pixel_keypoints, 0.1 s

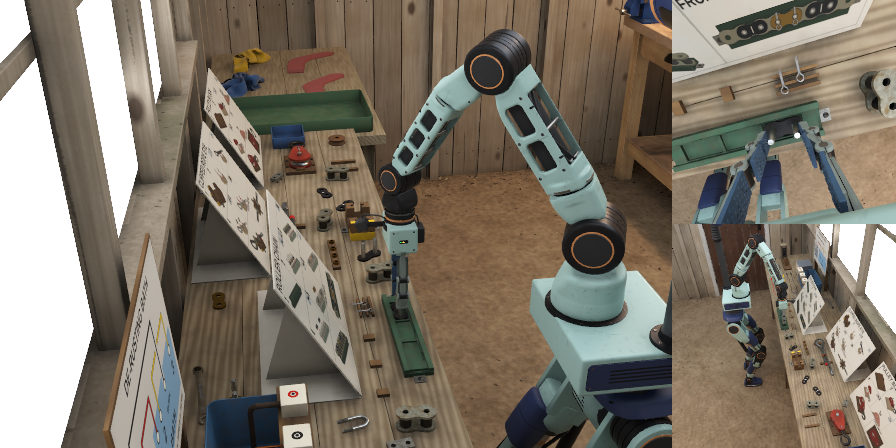R 140 151 1752, 3 89 45, -11 -45 89, 48. Base. Camera 1007, -3 -89 -46

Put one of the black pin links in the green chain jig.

R562529501565615498558587503 B500500500
